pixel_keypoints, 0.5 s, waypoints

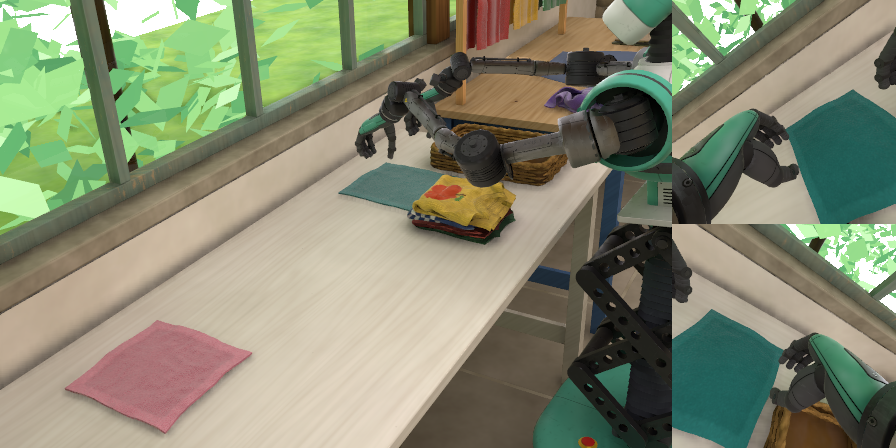R 240 -261 2147, -1 94 35, -80 -22 56, 40, tips 15 19 124, 21 74 125, 4 74 125, -12 75 121, -27 76 109. L 120 -191 2005, 15 82 55, 80 23 -56, 41, tips 15 -19 125, 21 -74 125, 4 -75 125, -12 -75 122, -28 -78 109. Base. Camera 880, -7 -89 -45

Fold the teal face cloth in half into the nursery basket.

R582349519586412522571407519t500501500m500500500r500500500l500500500 L540385527551445530535438527t500500500i500500500m500500500r500499500l500500500 B500500500
